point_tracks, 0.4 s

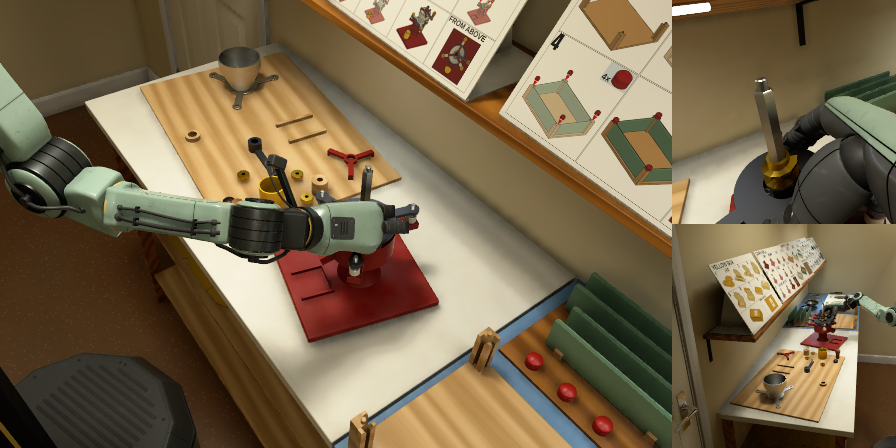R 42 -10 1027, 12 0 99, 99 4 -12, 89, tips 18 1 149, 30 98 151, 7 122 150, -14 51 67. Base. Camera 885, 3 -70 -71
0: (352.7, 216.7, 0.907)
1: (328.0, 216.3, 1.033)
2: (390.9, 218.5, 1.020)
3: (0.018, 0.001, 0.149)
4: (0.030, 0.098, 0.151)
5: (0.007, 0.122, 0.150)
6: (-0.014, 0.051, 0.067)
base: (0.000, 0.000, 0.000)

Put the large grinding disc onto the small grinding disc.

0: (351.7, 219.7, 0.911)
1: (331.4, 219.2, 1.036)
2: (385.8, 221.0, 1.024)
3: (0.019, 0.034, 0.148)
4: (0.029, 0.097, 0.151)
5: (0.009, 0.091, 0.149)
6: (-0.013, 0.052, 0.067)
